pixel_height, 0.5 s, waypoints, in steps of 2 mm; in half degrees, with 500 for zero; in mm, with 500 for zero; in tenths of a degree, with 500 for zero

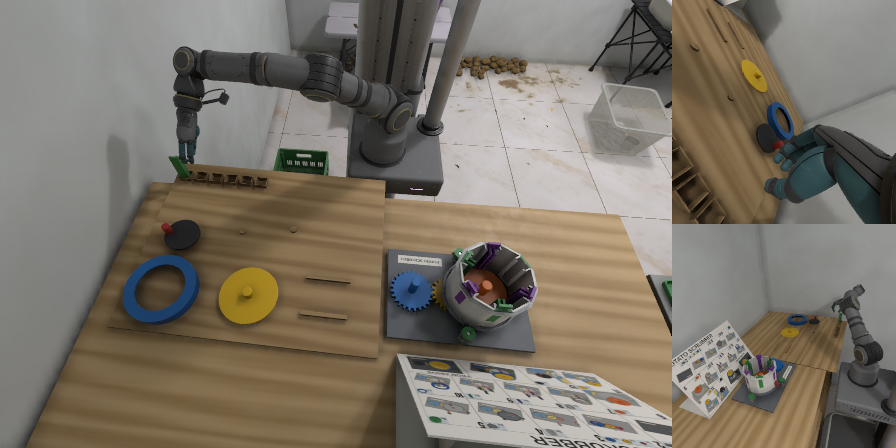R -372 642 605, -24 96 -11, -2 -12 -99, 19, tips 13 23 105, 20 56 106, 5 56 106. Base. Camera 1621, 0 85 53, 100 0 0

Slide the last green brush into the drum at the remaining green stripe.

R170149483499512504500t500500500i500500500m500500500
